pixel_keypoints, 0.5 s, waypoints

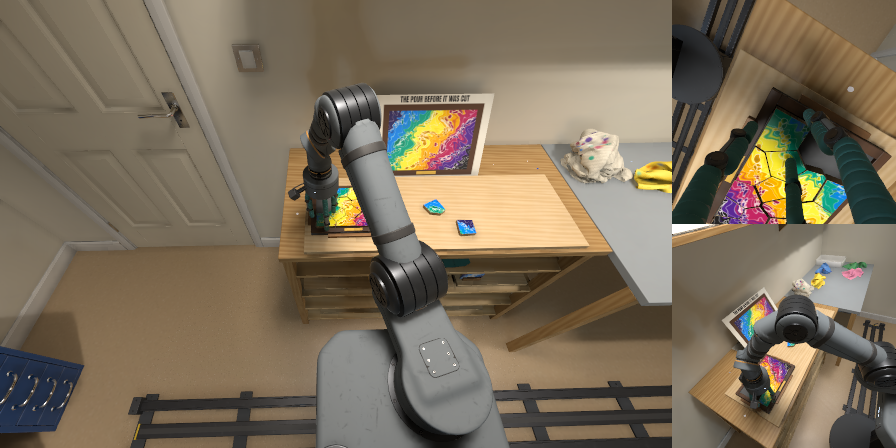R -40 -24 937, 2 60 80, -96 -22 18, 70. Base. Camera 814, 0 -58 -82

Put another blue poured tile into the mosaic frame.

R497440481511484482485473484 B500500500
